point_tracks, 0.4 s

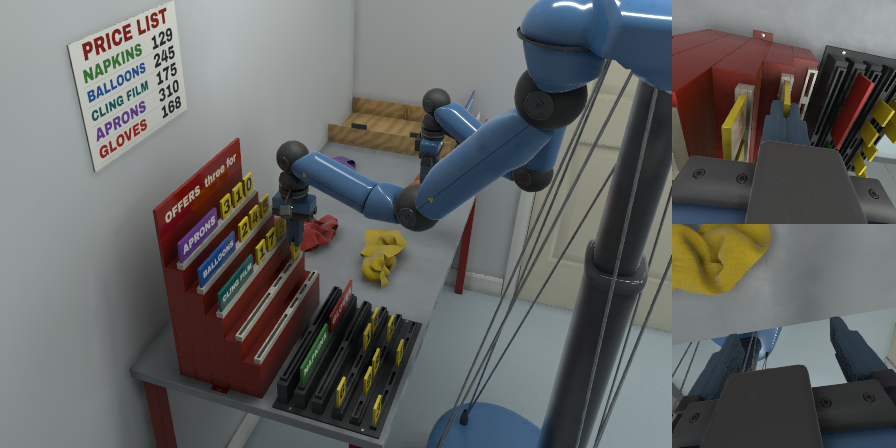R 265 -137 1854, -1 84 54, 34 -50 79, 94. L -98 38 1581, -1 84 54, 94 19 -28, 5. Base. Camera 1097, 1 -84 -54
0: (431.9, 136.7, 1.789)
1: (423.3, 184.3, 1.809)
2: (432.6, 166.4, 1.899)
10: (293.2, 195.8, 1.517)
11: (299.3, 239.5, 1.578)
12: (289.9, 237.5, 1.585)
base: (0.000, 0.000, 0.000)

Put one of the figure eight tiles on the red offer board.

0: (431.8, 136.7, 1.789)
1: (423.3, 184.3, 1.809)
2: (432.5, 166.4, 1.899)
10: (293.2, 199.2, 1.522)
11: (298.3, 242.4, 1.584)
12: (290.7, 240.8, 1.590)
